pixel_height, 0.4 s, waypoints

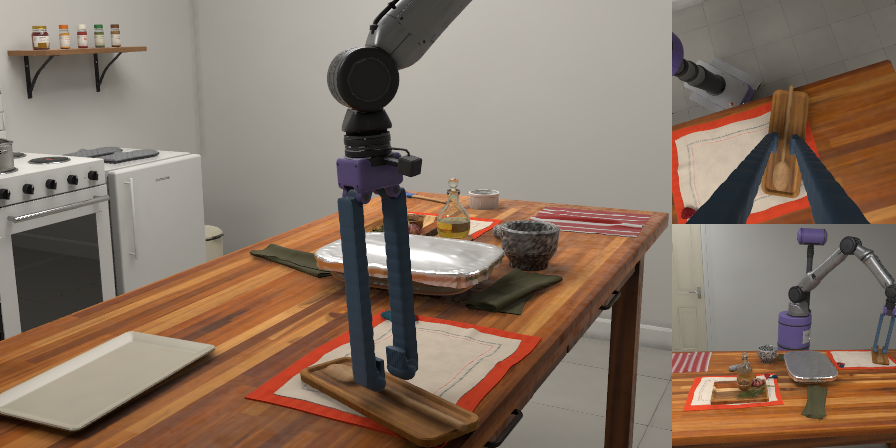R 63 474 1145, 7 100 -1, -80 5 -59, 30. Camera 532, 0 22 97, 100 2 0

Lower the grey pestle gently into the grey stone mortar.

R397307131510481505509
